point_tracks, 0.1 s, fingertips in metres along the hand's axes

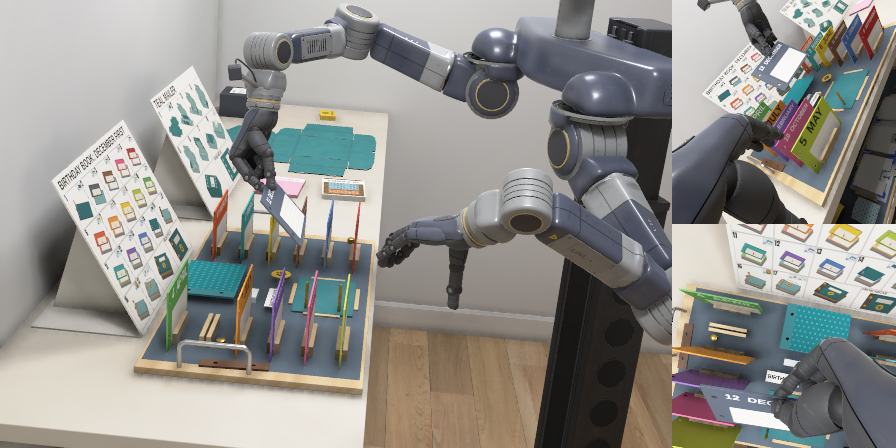R -118 -66 1712, 45 87 -21, -76 50 41, 0, tips 14 42 123, 17 53 125, 6 45 63, -10 42 56, -22 41 51. L 130 82 1455, -25 83 49, 68 51 -52, 96, tips 15 12 123, 21 -106 124, 4 -106 125, -13 -107 122, -28 -104 102. Base. Camera 763, 7 -94 -34
0: (237.3, 126.8, 1.737)
1: (271.2, 182.0, 1.708)
2: (262.8, 188.0, 1.716)
3 thumb: (0.014, 0.042, 0.123)
4 index: (0.017, 0.053, 0.125)
5 middle: (0.006, 0.045, 0.063)
6 ring: (-0.010, 0.042, 0.056)
7 little: (-0.022, 0.041, 0.051)
10: (448.1, 210.1, 1.396)
11: (452.0, 300.1, 1.424)
12: (395.1, 257.4, 1.485)
13 thumb: (0.015, 0.012, 0.123)
14 index: (0.021, -0.106, 0.124)
15 middle: (0.004, -0.106, 0.125)
16 ring: (-0.013, -0.107, 0.122)
17 little: (-0.028, -0.104, 0.102)
base: (0.000, 0.000, 0.000)

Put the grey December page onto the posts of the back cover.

0: (240.3, 140.4, 1.763)
1: (280.0, 189.7, 1.730)
2: (272.9, 196.7, 1.739)
3 thumb: (0.018, 0.066, 0.112)
4 index: (0.021, 0.028, 0.112)
6 ring: (-0.011, 0.044, 0.055)
7 little: (-0.022, 0.042, 0.050)
10: (448.1, 210.3, 1.396)
11: (452.0, 300.2, 1.424)
12: (395.0, 257.6, 1.485)
